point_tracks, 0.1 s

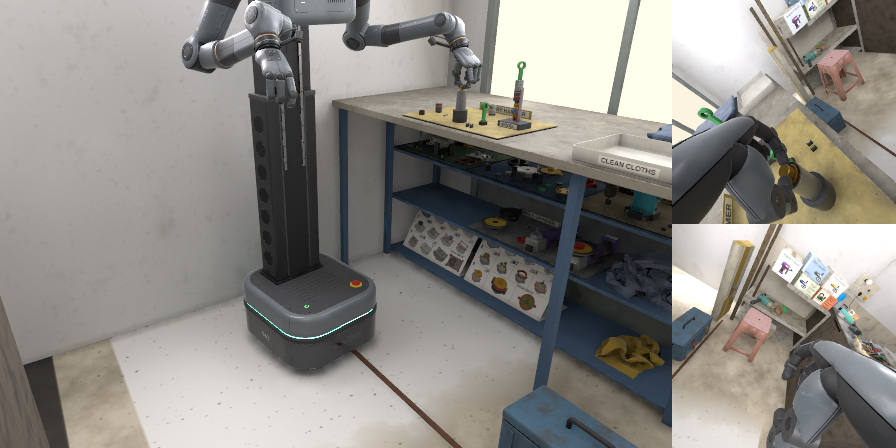R -127 -282 1214, 1 91 41, 31 38 -87, 22, tips 17 19 107, 26 73 109, 6 44 75, -13 40 66. L 440 -464 1727, 2 92 39, -47 -34 81, 5, tips 17 -29 108, 25 -57 109, 6 -45 67, -13 -42 59. Base. Camera 1242, -2 -92 -40
0: (279.4, 53.9, 1.165)
1: (280.4, 104.6, 1.232)
2: (284.3, 107.8, 1.196)
3: (0.017, 0.019, 0.107)
4: (0.026, 0.073, 0.109)
5: (0.006, 0.044, 0.075)
6: (-0.013, 0.040, 0.066)
10: (466.3, 50.9, 1.680)
11: (460.8, 87.4, 1.737)
12: (465.8, 88.2, 1.717)
13: (0.017, -0.029, 0.108)
14: (0.025, -0.057, 0.109)
15: (0.006, -0.045, 0.067)
16: (-0.013, -0.042, 0.059)
base: (0.000, 0.000, 0.000)

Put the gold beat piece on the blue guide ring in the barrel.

0: (279.2, 53.9, 1.165)
1: (280.2, 104.6, 1.232)
2: (284.2, 107.8, 1.195)
3: (0.017, 0.018, 0.107)
10: (466.2, 51.7, 1.681)
11: (461.2, 88.1, 1.736)
12: (465.2, 88.8, 1.720)
13: (0.018, -0.032, 0.107)
14: (0.025, -0.053, 0.107)
16: (-0.014, -0.042, 0.058)
